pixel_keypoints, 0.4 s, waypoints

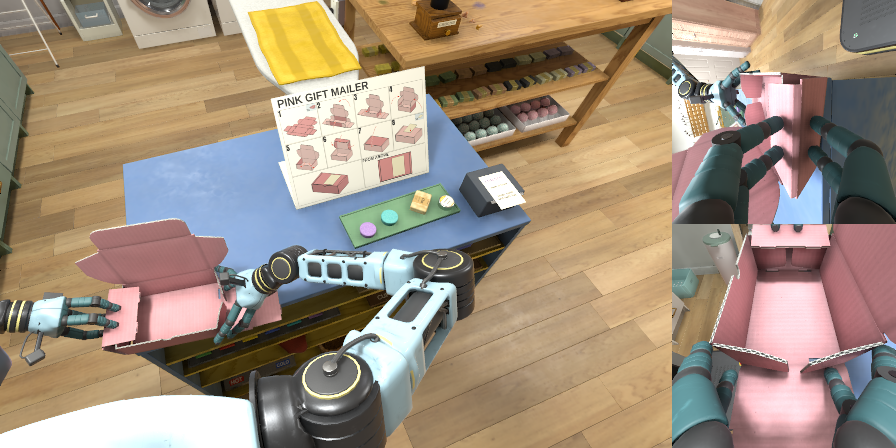R -257 189 827, -75 49 45, -22 -82 54, 112, tips 20 -79 125, 19 90 116, -19 54 134, -19 -62 131. L -474 199 767, 82 16 55, -53 56 64, 26, tips 19 34 131, 19 -8 130, -19 -8 130, -19 35 131. Base. Camera 1627, 2 -56 -83

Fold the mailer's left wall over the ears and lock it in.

R422581501393657508389577507t499493495i500503498m500507497r500500500 L213635504283641497285632508t500496500i500503499m500507497r500494499
